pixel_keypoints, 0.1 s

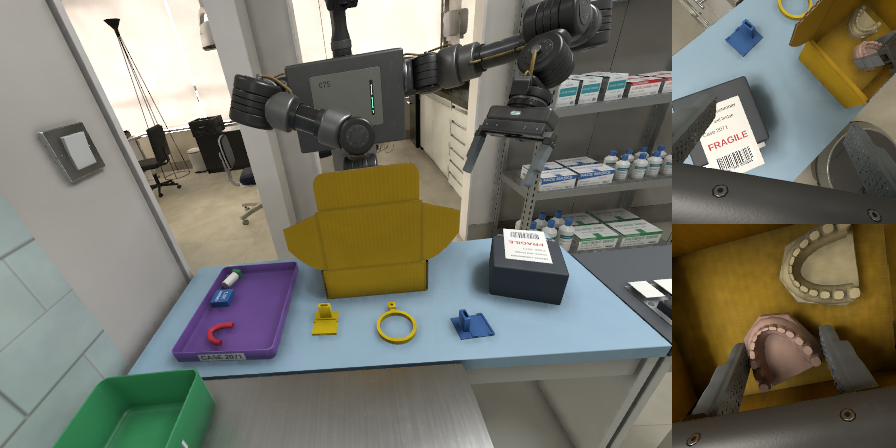R 84 81 720, 13 95 28, -99 11 9, 59. L 310 -99 576, -33 93 18, -55 -34 76, 110. Base. Camera 464, -14 -86 -49

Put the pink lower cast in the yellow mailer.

R529483507549551507519556506 L686330501 B500500500
